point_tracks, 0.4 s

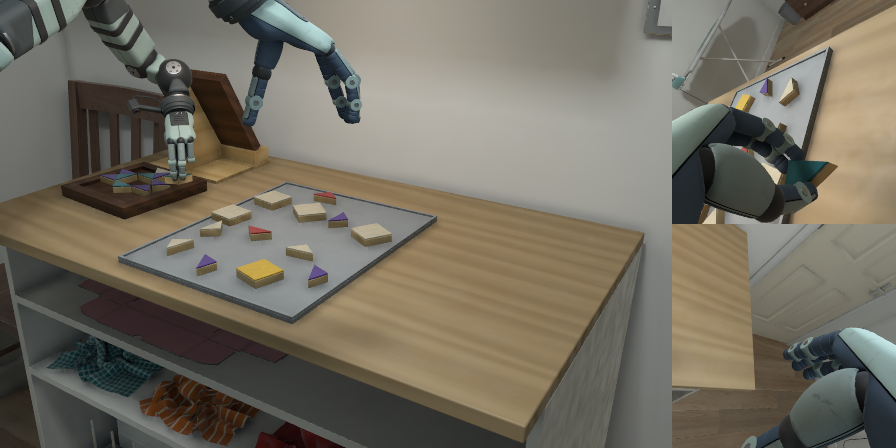R -37 -110 691, -1 92 38, 96 -11 27, 81, tips 13 -10 103, 18 89 104, 3 90 105, -11 90 102. L -303 -97 1330, 3 96 26, -27 -25 93, 17, tips 13 -24 105, 20 -54 105, 5 -55 105, -8 -35 51. Base. Camera 499, 0 -92 -38
0: (295.7, -14.5, 0.646)
1: (247.7, 115.6, 0.678)
2: (345.6, 109.3, 0.705)
3: (0.013, -0.010, 0.103)
4: (0.018, 0.089, 0.104)
5: (0.003, 0.090, 0.105)
6: (-0.011, 0.090, 0.102)
10: (171.6, 109.2, 1.298)
11: (176.7, 170.5, 1.347)
12: (177.8, 174.0, 1.313)
13: (0.013, -0.024, 0.105)
14: (0.020, -0.054, 0.105)
15: (0.005, -0.055, 0.105)
16: (-0.008, -0.035, 0.051)
base: (0.000, 0.000, 0.000)

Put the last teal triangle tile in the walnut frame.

0: (295.1, -14.8, 0.646)
1: (247.3, 115.3, 0.678)
2: (345.2, 108.9, 0.705)
10: (132.3, 100.8, 1.374)
11: (143.2, 160.5, 1.405)
12: (148.2, 160.2, 1.388)
13: (0.014, -0.030, 0.104)
14: (0.020, -0.051, 0.104)
15: (0.005, -0.052, 0.104)
